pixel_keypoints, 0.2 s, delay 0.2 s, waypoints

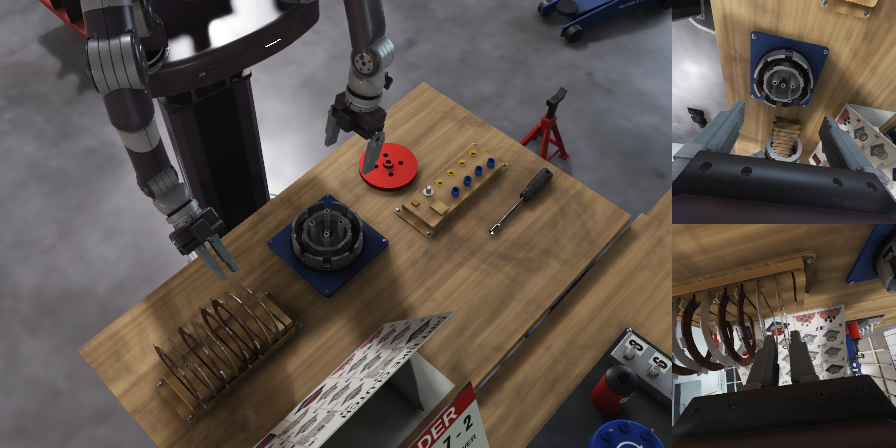R -218 92 1375, 56 80 20, 71 -59 38, 18. L 27 -143 1390, -17 70 69, 71 58 -41, 94. Base. Camera 2173, -2 -57 -82

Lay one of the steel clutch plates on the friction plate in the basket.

R357500501387580502399566500 L524319500533415500493371500 B500500500
